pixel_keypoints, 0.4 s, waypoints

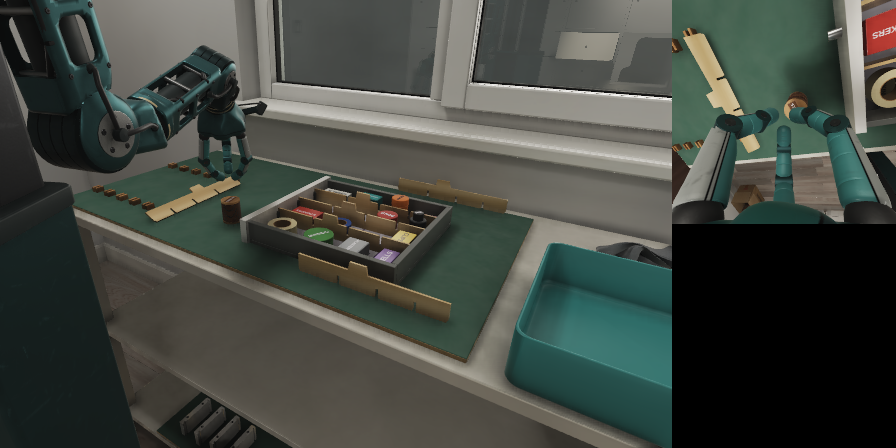R -228 -110 891, -4 79 61, 18 60 -78, 16, tips 0 -16 152, 14 8 153, -14 8 152. Base. Camera 407, 1 -90 -43

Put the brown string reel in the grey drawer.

R385340501392412503392427498t500499500i500500500m500500500 B500500500
